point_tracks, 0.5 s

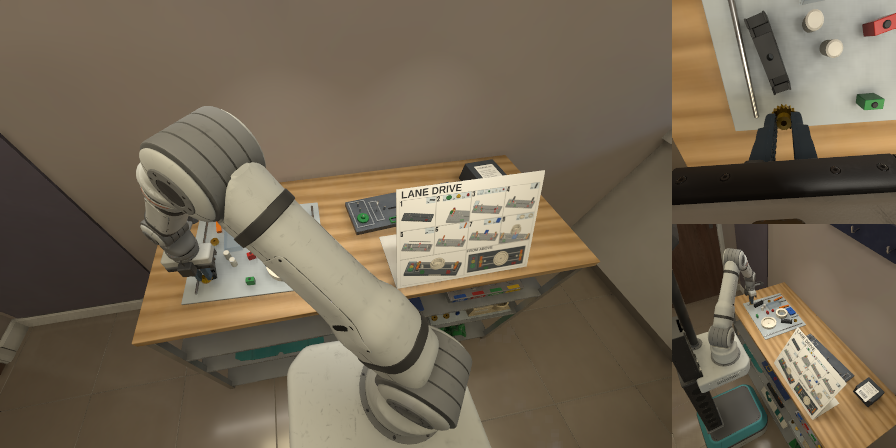R -363 142 763, -1 62 79, 99 -10 9, 15. Base. Head -9 52. Camera 763, 0 -62 -78
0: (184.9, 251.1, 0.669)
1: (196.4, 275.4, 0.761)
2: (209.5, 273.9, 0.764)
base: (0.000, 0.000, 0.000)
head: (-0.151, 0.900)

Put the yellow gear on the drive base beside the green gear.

0: (225.7, 221.7, 0.676)
1: (233.9, 249.3, 0.768)
2: (243.8, 248.0, 0.771)
head: (-0.154, 0.899)
